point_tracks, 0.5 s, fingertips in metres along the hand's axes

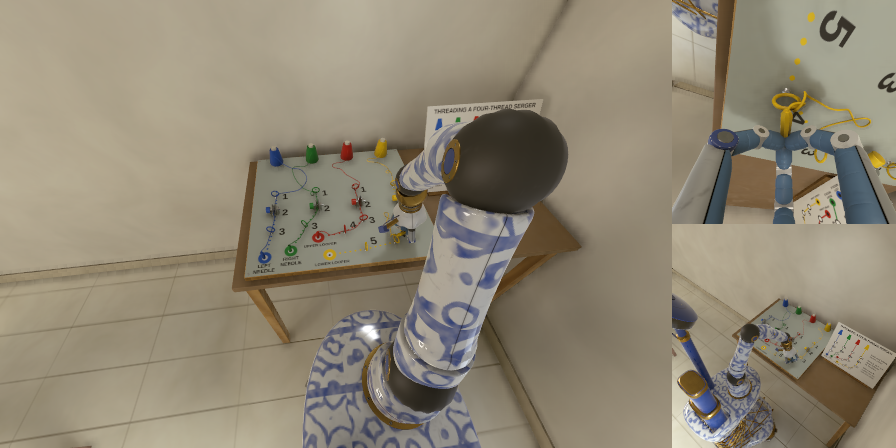R 228 23 763, 22 49 84, -2 -86 51, 0, tips 0 -7 132, 7 6 133, -7 4 133. Base. Head -6 51. Camera 1426, 0 -62 -78
0: (408.8, 209.6, 0.662)
1: (407.8, 233.0, 0.758)
2: (406.7, 227.4, 0.768)
3 thumb: (0.000, -0.007, 0.132)
4 index: (0.007, 0.006, 0.133)
5 middle: (-0.007, 0.004, 0.133)
base: (0.000, 0.000, 0.000)
head: (-0.113, 0.897)

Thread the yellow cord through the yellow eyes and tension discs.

0: (413.0, 207.1, 0.662)
1: (411.5, 230.8, 0.758)
2: (410.3, 225.3, 0.768)
3 thumb: (0.000, -0.005, 0.131)
4 index: (0.004, 0.003, 0.131)
5 middle: (-0.004, 0.002, 0.130)
base: (0.000, 0.000, -0.001)
head: (-0.111, 0.897)
